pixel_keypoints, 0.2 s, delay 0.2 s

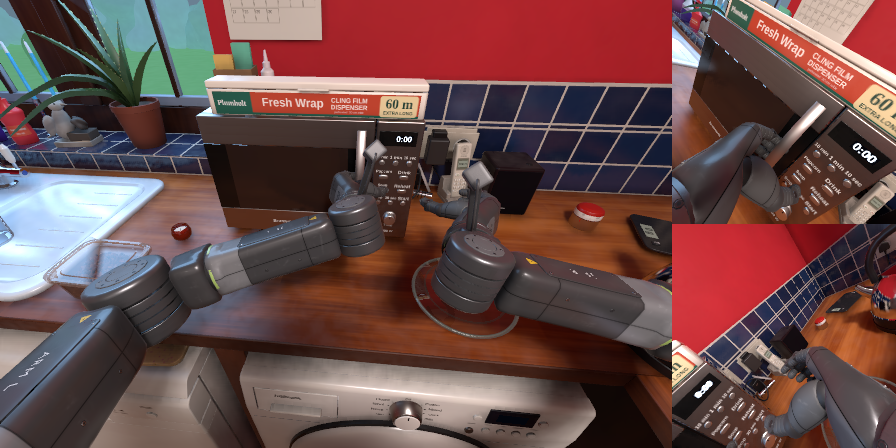R 199 -45 514, -26 -34 90, 96 -17 22, 64, tips 15 7 125, 21 86 125, 4 86 125, -12 87 122, -28 89 109. L 73 -82 602, 61 -15 78, 76 39 -52, 48, tips 15 -15 124, 21 -79 125, 4 -79 125, -12 -79 122, -28 -81 109. Base. Head 0 34. Camera 1391, 0 -80 -60

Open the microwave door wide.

R659494502589467503626457501t500500500i500500500m500500500r500500500l500500500 L496451480545453482521439480t500500500i500500500m500501500r500499500l500500500 B500500500 E499500
